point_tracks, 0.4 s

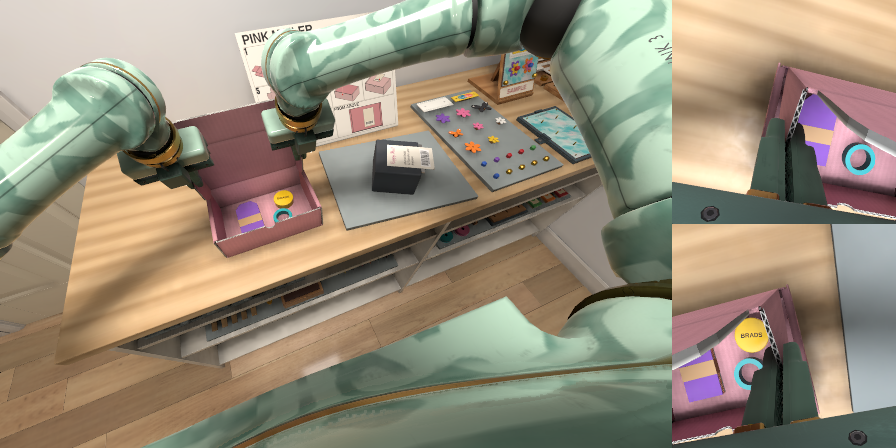R -75 -146 518, -13 23 96, 93 -30 20, 2. L -267 -81 475, -14 23 96, 92 -33 21, 2. Base. Camera 523, 0 -54 -84
0: (298.0, 114.3, 0.402)
1: (293.4, 153.2, 0.516)
2: (303.8, 150.6, 0.520)
10: (158.7, 146.7, 0.359)
11: (198.9, 178.2, 0.477)
12: (186.7, 181.7, 0.472)
base: (0.000, 0.000, 0.000)

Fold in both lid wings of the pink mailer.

0: (315.0, 172.0, 0.416)
1: (300.8, 175.7, 0.529)
2: (310.0, 173.5, 0.533)
10: (183.1, 209.6, 0.372)
11: (208.0, 201.8, 0.489)
12: (197.5, 205.4, 0.485)
